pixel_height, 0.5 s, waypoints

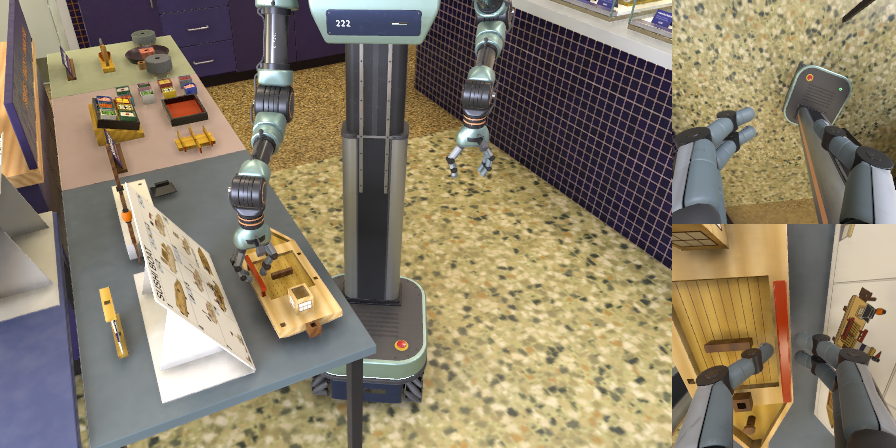R -221 935 1075, -4 100 -3, -90 -5 -42, 23, tips 0 -20 145, 12 19 147, -12 19 147. L 359 859 1408, 2 100 0, -98 2 -18, 64, tips 0 41 145, 12 -40 146, -12 -40 146. Base. Camera 1024, -1 59 81, 100 2 0

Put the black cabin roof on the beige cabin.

R251256129500510500502t500497500i500503500m500503500 L468170165500500500501t500501500i500500500m500500500 B500500500
